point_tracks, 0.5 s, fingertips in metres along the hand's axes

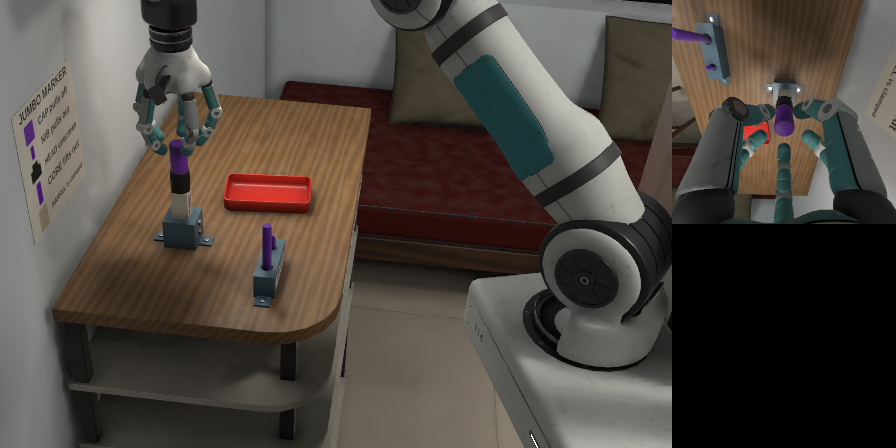R -239 -130 1267, -5 82 56, -54 -50 68, 47, tips 0 -31 147, 30 -10 147, 19 26 147, -18 25 147, -29 -9 147. Camera 813, 5 -82 -57
0: (171.7, 63.0, 1.199)
1: (186.0, 146.5, 1.244)
2: (167.6, 127.7, 1.290)
3 thumb: (0.000, -0.031, 0.147)
4 index: (0.030, -0.010, 0.147)
5 middle: (0.019, 0.026, 0.147)
6 ring: (-0.018, 0.025, 0.147)
7 little: (-0.029, -0.009, 0.147)

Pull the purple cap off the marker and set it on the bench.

0: (173.7, 81.7, 1.216)
1: (186.5, 162.5, 1.263)
2: (170.2, 145.3, 1.304)
3 thumb: (0.000, -0.028, 0.147)
4 index: (0.027, -0.009, 0.147)
5 middle: (0.017, 0.024, 0.147)
6 ring: (-0.017, 0.022, 0.147)
7 little: (-0.026, -0.009, 0.147)
